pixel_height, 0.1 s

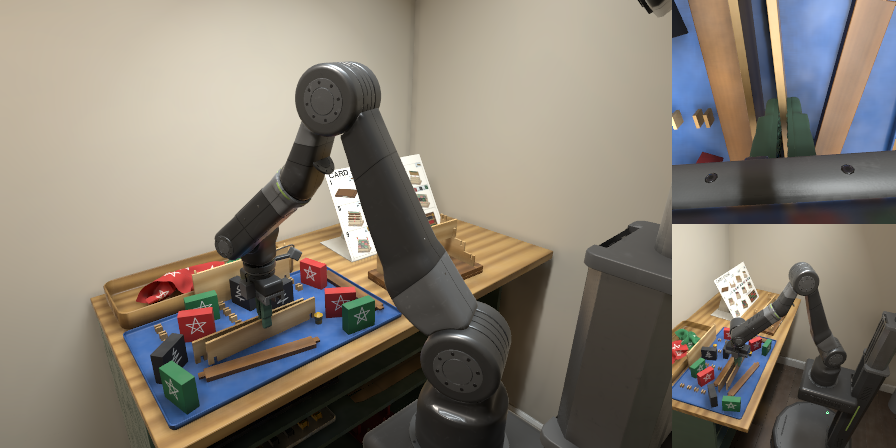R -174 560 837, 0 100 0, 63 0 -78, 5. Base. Camera 618, -1 36 93, 100 2 0

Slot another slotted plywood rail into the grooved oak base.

R266304097500500500495 B500500500
